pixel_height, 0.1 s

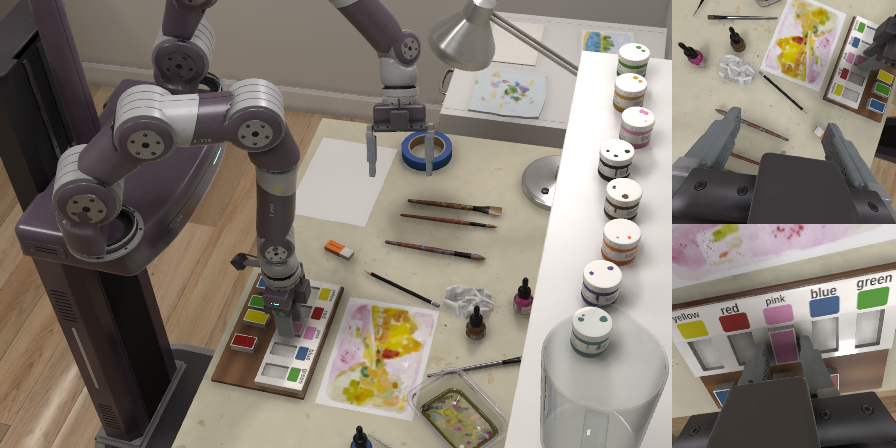R -188 1441 1181, 1 100 0, -27 0 -96, 36. L 33 1249 1377, -3 85 -53, -100 1 7, 94. Base. Camera 1484, -5 71 70, 100 7 0

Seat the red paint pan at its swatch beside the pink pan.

R276321054500500500500 L400168235 B500500500
